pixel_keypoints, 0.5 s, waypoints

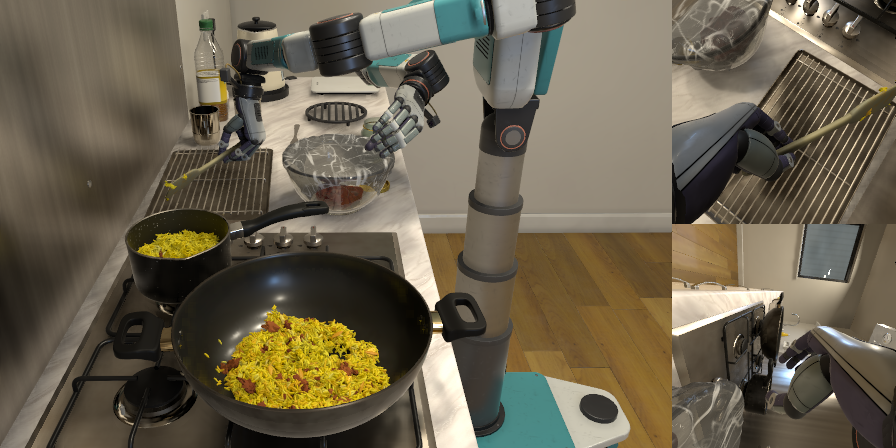R 77 -141 1182, -76 64 -8, 31 26 -91, 45, tips 15 18 122, 21 77 123, 4 77 123, -12 77 120, -28 79 107. L -245 -154 1426, -68 66 32, -69 -73 3, 3, tips 15 -39 122, 23 -57 122, 6 -56 122, -8 -29 64, -17 -31 56. Camera 1514, 0 -88 -48

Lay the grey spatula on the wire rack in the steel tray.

R589324500533381502548388498t500500500i500500500m500500500r500500500l500500500 L425357509388409508393416509t502479490i498513495m499509495r500500499l500500501
